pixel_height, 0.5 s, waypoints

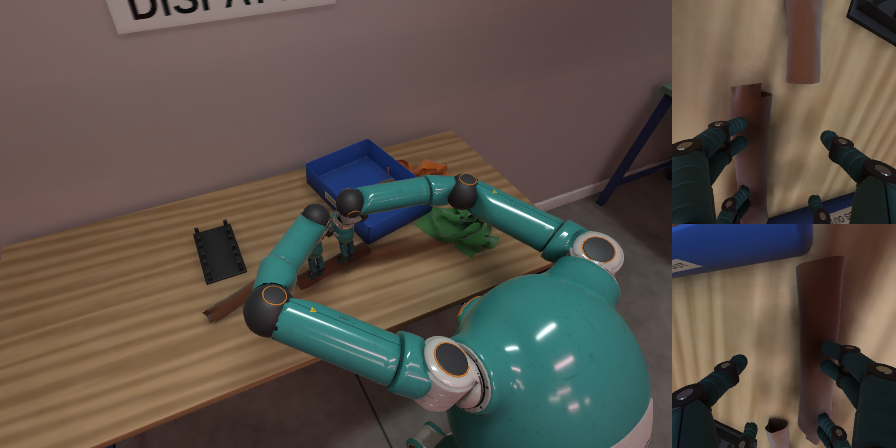R 5 923 796, -16 96 24, 54 29 -79, 81, tips 0 -49 145, 12 48 146, -12 49 146. L -79 921 738, -16 96 24, -55 -28 79, 81, tips 0 49 145, 12 -48 146, -12 -48 146. Base. Camera 977, 1 72 69, 100 -1 0

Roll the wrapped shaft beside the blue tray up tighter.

R330239059502500501499t500500500i500500500m500499501 L301254061502500502501t500501500i500500500m500501500 B500500500
